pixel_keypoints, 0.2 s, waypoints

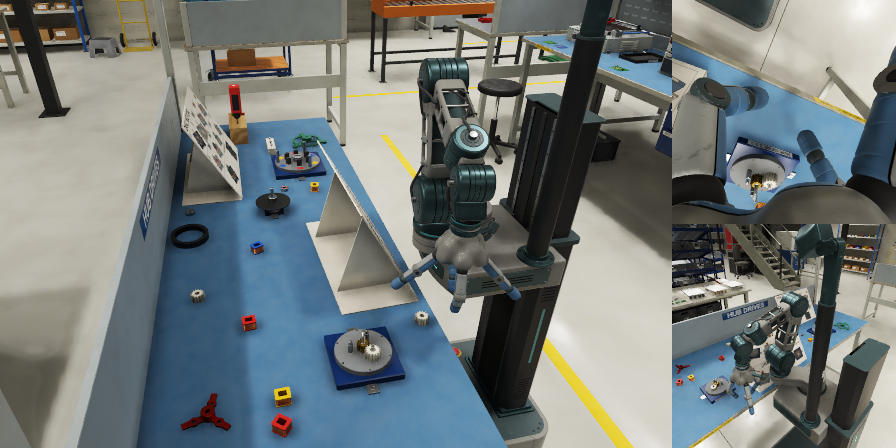R 251 151 1064, -2 87 49, -13 48 -87, 50, tips 0 -34 157, 124 0 138, 0 35 157, -124 0 138. Base. Camera 1656, 0 -85 -53

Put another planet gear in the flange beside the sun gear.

R607546528600599526601627534t500500500i500500500m500500500r500500499 B500500500
